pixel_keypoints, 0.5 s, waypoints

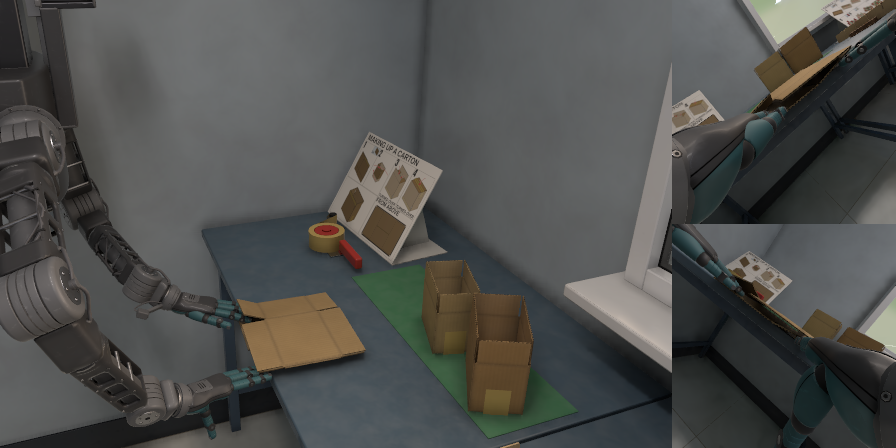R -223 392 1347, 35 70 62, 71 -64 31, 96, tips -1 -12 120, 27 144 97, 6 149 107, -18 148 94. L -293 280 1564, 34 85 39, -94 33 10, 31, tips 55 -104 75, 27 -144 96, 4 -155 100, -18 -146 96. Base. Camera 1652, 1 -91 -41

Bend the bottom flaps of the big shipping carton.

R377690496383769497424709496t501500500i497503497m497509491r500500500 L360614503372677503386671505t500500500i500505506m501515514r501507508 B500500500
